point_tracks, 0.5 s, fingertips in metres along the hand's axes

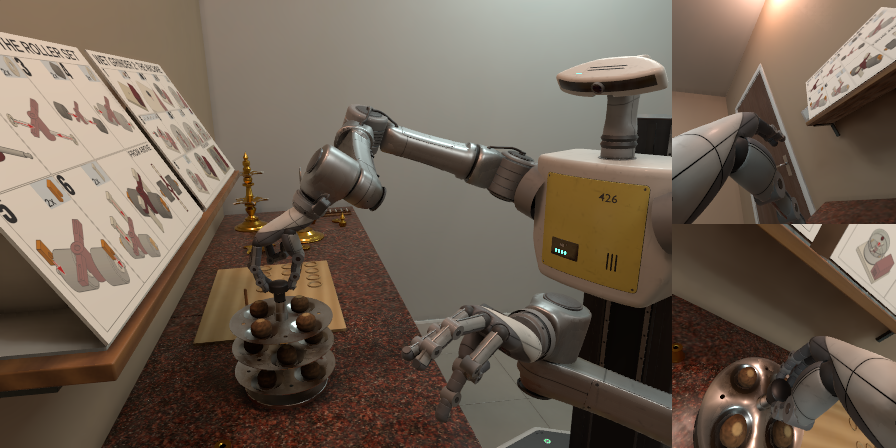R -106 110 889, 6 96 26, -99 2 16, 28, tips 15 29 134, 26 74 135, 6 73 134, -10 44 63. L 106 178 533, -74 60 -30, 31 71 63, 104, tips 9 10 133, 25 -111 135, 7 -113 136, -11 -44 71. Base. Camera 558, -5 -96 -27
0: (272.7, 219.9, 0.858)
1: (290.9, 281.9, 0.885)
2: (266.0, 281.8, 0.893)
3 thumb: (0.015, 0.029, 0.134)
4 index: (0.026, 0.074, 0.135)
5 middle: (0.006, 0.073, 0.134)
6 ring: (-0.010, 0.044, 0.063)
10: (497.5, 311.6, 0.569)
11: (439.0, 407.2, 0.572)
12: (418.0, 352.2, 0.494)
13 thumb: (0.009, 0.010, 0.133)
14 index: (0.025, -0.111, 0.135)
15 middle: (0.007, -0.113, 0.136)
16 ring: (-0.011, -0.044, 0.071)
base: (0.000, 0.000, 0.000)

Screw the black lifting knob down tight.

0: (272.9, 220.3, 0.855)
1: (287.3, 285.1, 0.872)
2: (269.1, 279.2, 0.904)
3 thumb: (0.015, 0.028, 0.133)
4 index: (0.026, 0.075, 0.135)
5 middle: (0.006, 0.075, 0.134)
6 ring: (-0.010, 0.045, 0.063)
10: (497.6, 312.1, 0.568)
11: (439.0, 407.8, 0.571)
12: (417.9, 352.8, 0.493)
14 index: (0.026, -0.113, 0.135)
15 middle: (0.006, -0.113, 0.136)
